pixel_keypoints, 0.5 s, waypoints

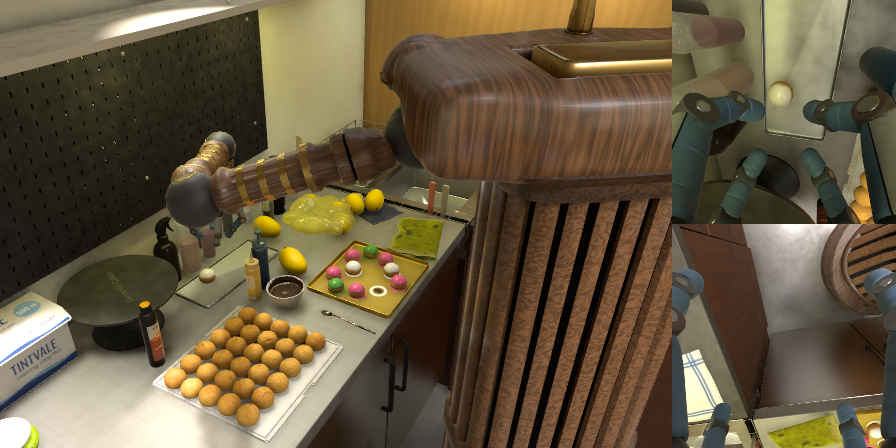R 707 -21 1606, 0 86 51, -100 5 -7, 195, tips 0 -110 179, 109 0 179, 0 109 179, -109 0 179. L -354 26 1641, -18 81 56, 95 -1 31, 61, tips 0 40 179, 40 0 179, 0 -40 179, -40 0 179. Base. Camera 1035, 0 -86 -51

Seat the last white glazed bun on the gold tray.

R755431500t500500500i500500500m500500500r500500500 L371502530383547531353548531t500500500i500500500m500500500r501500500
